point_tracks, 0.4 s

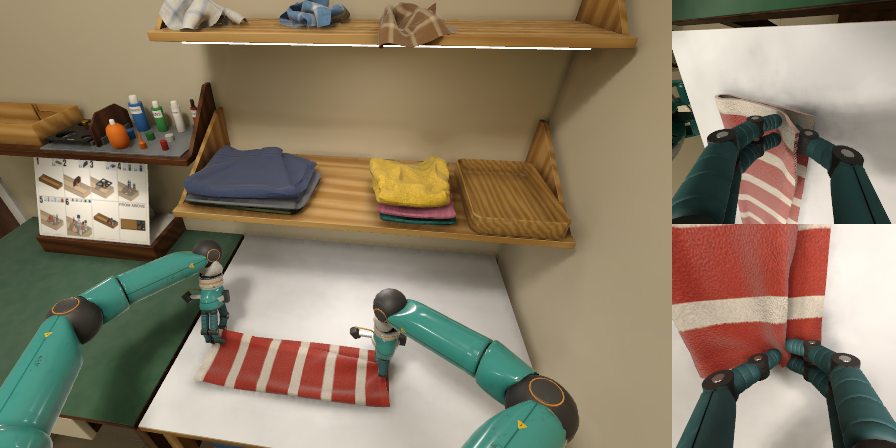R 116 351 862, 1 77 64, 14 -63 76, 4, tips 0 -12 143, 12 9 145, -12 10 145. L -315 304 921, 5 98 20, 13 -21 97, 5, tips 0 11 144, 12 -10 145, -12 -10 146. Base. Camera 1601, -1 -80 -60
0: (384.9, 335.5, 0.785)
1: (380.9, 366.7, 0.853)
2: (381.2, 357.7, 0.871)
3: (0.000, -0.012, 0.143)
4: (0.012, 0.009, 0.145)
5: (-0.012, 0.010, 0.145)
10: (212.4, 294.1, 0.896)
11: (220.0, 333.4, 0.933)
12: (215.9, 338.2, 0.909)
13: (0.000, 0.011, 0.144)
14: (0.012, -0.010, 0.145)
15: (-0.012, -0.010, 0.146)
base: (0.000, 0.000, 0.000)

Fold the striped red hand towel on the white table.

0: (385.1, 332.6, 0.793)
1: (380.7, 373.4, 0.841)
2: (381.8, 347.6, 0.895)
3: (0.000, -0.039, 0.145)
4: (0.012, 0.030, 0.146)
5: (-0.012, 0.030, 0.146)
10: (213.0, 292.2, 0.898)
11: (223.8, 328.0, 0.953)
12: (213.1, 340.2, 0.892)
13: (0.000, 0.031, 0.145)
14: (0.012, -0.029, 0.146)
15: (-0.012, -0.029, 0.146)
